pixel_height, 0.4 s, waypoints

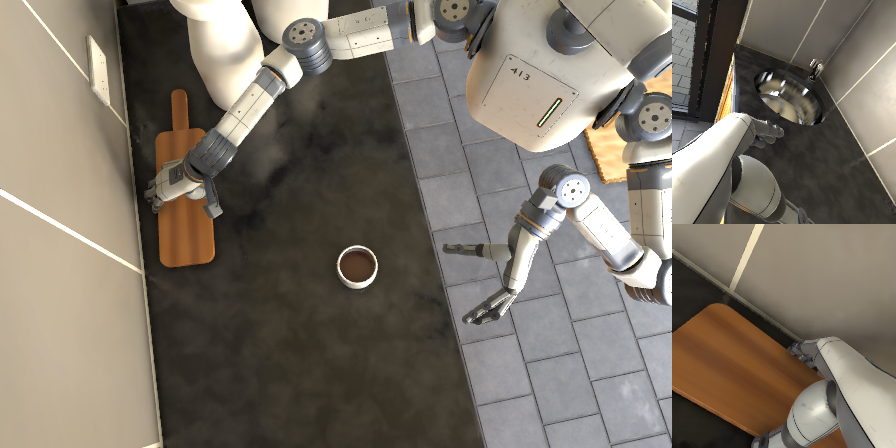R -310 1096 364, 2 100 -1, -99 1 -14, 96, tips 18 -6 124, 22 114 120, 3 113 123, -13 113 119, -28 101 104. L 205 892 157, -87 47 -17, -25 -13 96, 96, tips 15 12 123, 21 -106 124, 4 -106 125, -13 -107 122, -28 -104 102. Camera 1109, 0 96 28, 100 0 0

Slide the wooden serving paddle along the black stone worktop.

R196209012501494498494t502539500i499477507m501486502r501496501l500502499 L459282217
